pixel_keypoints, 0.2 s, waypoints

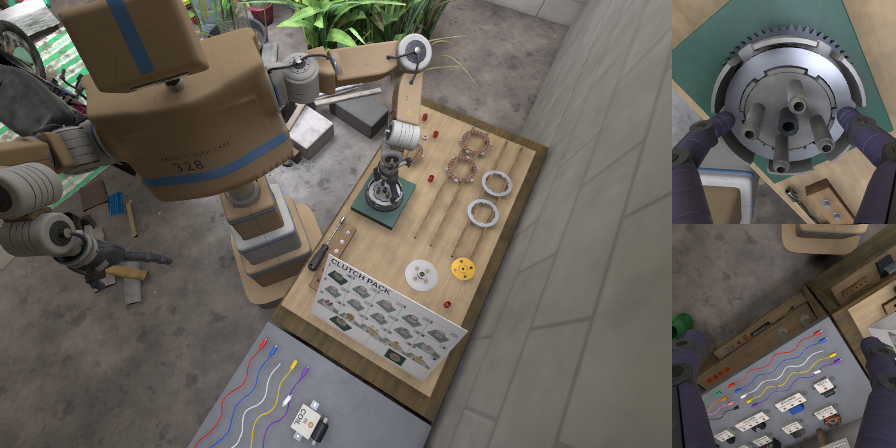R -445 107 719, 4 39 92, 93 -35 11, 126, tips 0 -74 146, 0 74 147. L 173 -125 1169, 4 38 92, 48 80 -35, 86, tips 0 53 146, 0 -49 147. Base. Camera 1961, -4 -39 -92

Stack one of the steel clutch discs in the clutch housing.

R259547500 L551422507554463508540434504t500487500i500522499 B500500500
